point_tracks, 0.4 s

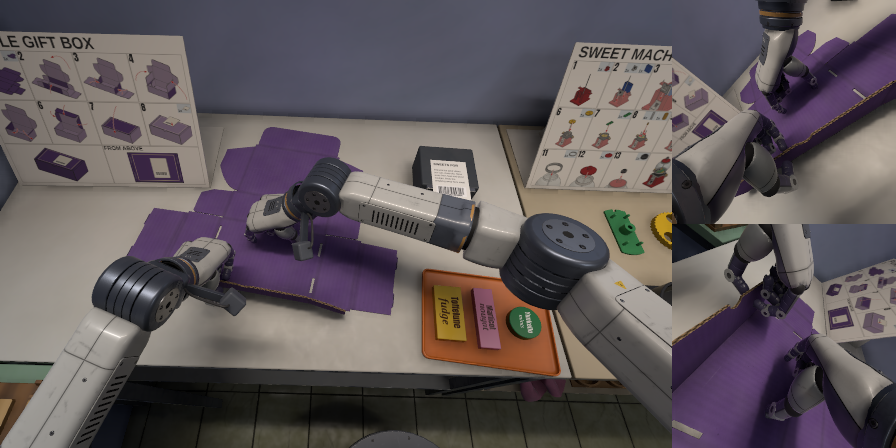R -129 37 684, -4 49 87, -99 -14 3, 52, tips 13 -1 125, 13 88 126, 6 43 72, -10 41 63, -21 39 57. L -203 103 612, -4 54 84, -18 82 -54, 10, tips 17 -23 106, 20 -51 107, 6 -43 74, -10 -41 66, -21 -39 59. Camera 631, 3 -50 -87
0: (263.4, 210.4, 0.579)
1: (289.3, 243.7, 0.683)
2: (254.4, 238.7, 0.685)
3: (0.013, -0.001, 0.125)
4: (0.013, 0.088, 0.126)
5: (0.006, 0.043, 0.072)
6: (-0.010, 0.041, 0.063)
7: (-0.021, 0.039, 0.057)
10: (204.8, 247.8, 0.511)
11: (220.4, 286.8, 0.604)
12: (226.3, 271.9, 0.620)
13: (0.017, -0.023, 0.106)
14: (0.020, -0.051, 0.107)
15: (0.006, -0.043, 0.074)
16: (-0.010, -0.041, 0.066)
17: (-0.021, -0.039, 0.059)

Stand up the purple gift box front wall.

0: (262.3, 209.9, 0.576)
1: (291.8, 244.1, 0.678)
2: (253.6, 239.3, 0.682)
3: (0.015, -0.004, 0.124)
4: (0.015, 0.097, 0.126)
5: (0.006, 0.044, 0.073)
6: (-0.010, 0.041, 0.064)
7: (-0.021, 0.039, 0.058)
10: (205.9, 249.9, 0.523)
11: (221.9, 286.4, 0.617)
12: (226.3, 275.1, 0.629)
13: (0.018, -0.030, 0.106)
14: (0.019, -0.051, 0.108)
15: (0.006, -0.043, 0.075)
17: (-0.021, -0.038, 0.060)
